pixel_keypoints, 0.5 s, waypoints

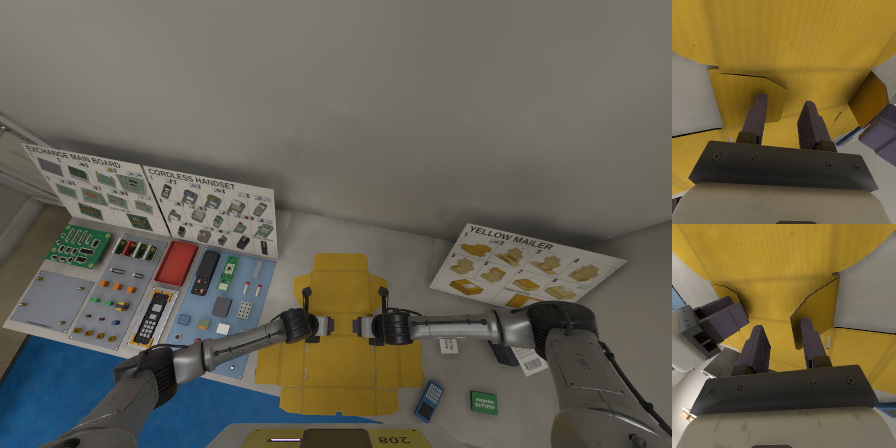R 84 321 783, -42 32 85, 91 17 38, 40. L -38 334 824, 41 33 85, 91 -13 -39, 40. Base. Head 0 69. Camera 920, 0 -36 -93

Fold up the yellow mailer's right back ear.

R539652557510651550527651549 L467651483496651482477649488 B500500500 E501500
